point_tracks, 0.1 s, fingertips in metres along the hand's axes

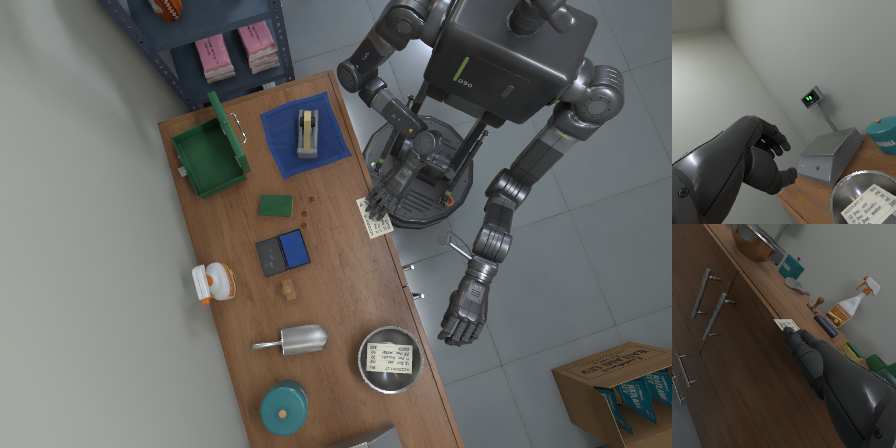R 177 -85 1357, -16 32 93, -62 71 -35, 30, tips 55 104 74, 27 143 97, 4 154 101, -18 145 97, -40 120 89. L 248 241 981, -31 77 56, 25 -51 83, 26, tips 15 -26 124, 21 -67 125, 4 -68 125, -12 -68 121, -28 -70 110. Camera 2155, 0 -13 -99
0: (402.9, 180.6, 1.244)
1: (395.6, 190.8, 1.365)
2: (386.6, 201.6, 1.348)
3 thumb: (0.055, 0.104, 0.074)
4 index: (0.027, 0.143, 0.097)
5 middle: (0.004, 0.154, 0.101)
6 ring: (-0.018, 0.145, 0.097)
7 little: (-0.040, 0.120, 0.089)
10: (469.0, 293.1, 0.914)
11: (444.0, 321.6, 1.001)
12: (443.3, 336.0, 0.962)
13 thumb: (0.015, -0.026, 0.124)
14 index: (0.021, -0.067, 0.125)
15 middle: (0.004, -0.068, 0.125)
16 ring: (-0.012, -0.068, 0.121)
17 little: (-0.028, -0.070, 0.110)

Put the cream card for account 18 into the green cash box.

0: (406.6, 179.7, 1.245)
1: (399.1, 190.0, 1.366)
2: (390.2, 200.7, 1.349)
3 thumb: (0.056, 0.104, 0.075)
4 index: (0.027, 0.144, 0.096)
5 middle: (0.004, 0.153, 0.102)
6 ring: (-0.018, 0.145, 0.098)
7 little: (-0.040, 0.123, 0.085)
10: (469.1, 293.1, 0.914)
11: (444.1, 321.6, 1.000)
12: (443.4, 335.9, 0.962)
